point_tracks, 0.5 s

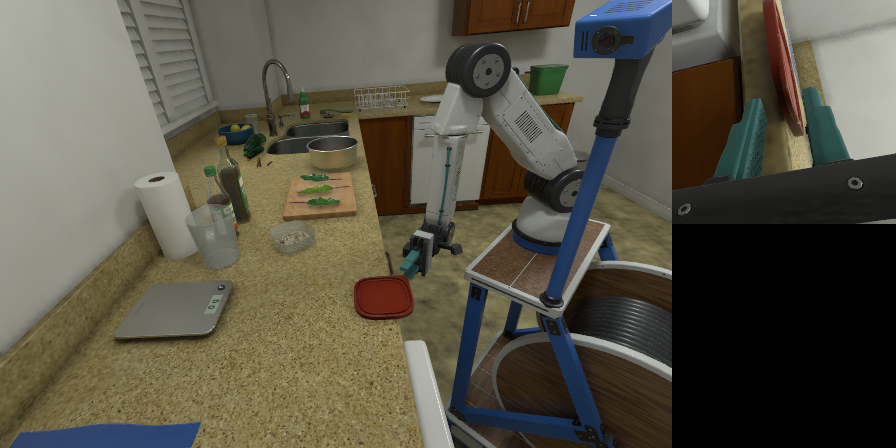R 172 122 801, -58 45 -68, -8 -86 -50, 29. Camera 1435, -8 -86 -50
0: (423.2, 248.0, 0.883)
1: (404.0, 279.9, 0.813)
2: (404.5, 264.5, 0.789)

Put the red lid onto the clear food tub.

0: (420.4, 251.4, 0.870)
1: (400.6, 283.1, 0.798)
2: (400.9, 269.7, 0.777)
